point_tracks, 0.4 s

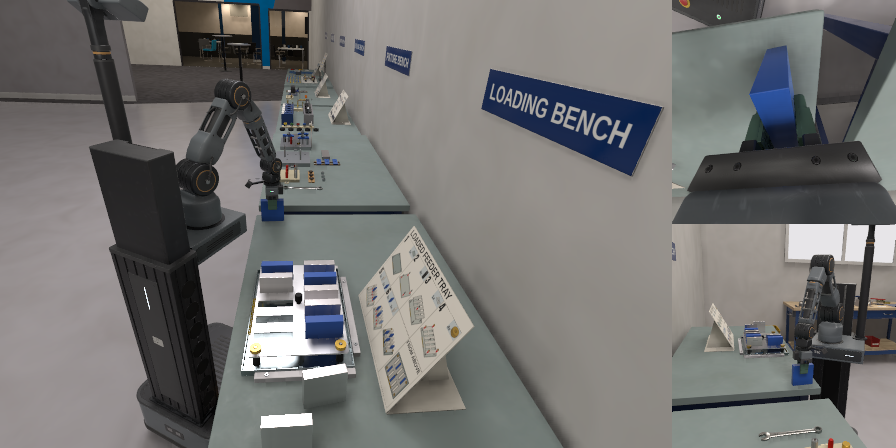R -281 -83 1619, -5 88 47, -16 -47 87, 25. Base. Camera 779, 4 -88 -47
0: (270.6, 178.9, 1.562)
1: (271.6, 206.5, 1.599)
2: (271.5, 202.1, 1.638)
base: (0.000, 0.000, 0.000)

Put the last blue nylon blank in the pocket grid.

0: (270.6, 175.7, 1.553)
1: (271.5, 202.3, 1.601)
2: (271.5, 200.4, 1.618)
